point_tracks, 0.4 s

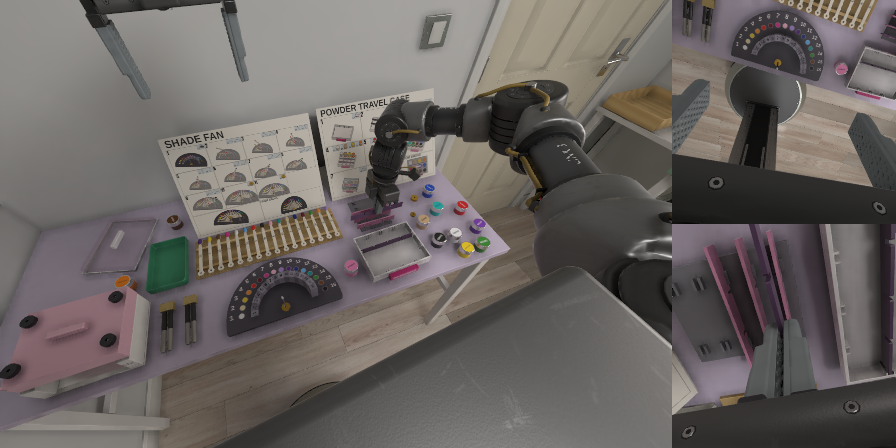R 128 -46 799, -1 61 79, 34 74 -57, 2. L -181 -186 331, 0 62 78, 91 -32 25, 110. Base. Camera 674, 0 -62 -78
0: (382.7, 178.9, 0.705)
1: (375.0, 205.6, 0.806)
2: (378.2, 210.8, 0.793)
10: (136.2, -63.9, 0.237)
11: (244.1, 67.8, 0.347)
12: (136.1, 85.9, 0.314)
base: (0.000, 0.000, 0.000)

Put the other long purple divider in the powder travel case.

0: (402.0, 209.4, 0.645)
1: (390.2, 235.2, 0.743)
2: (393.7, 240.7, 0.731)
10: (136.1, -63.2, 0.237)
11: (243.8, 68.1, 0.348)
12: (136.0, 86.2, 0.315)
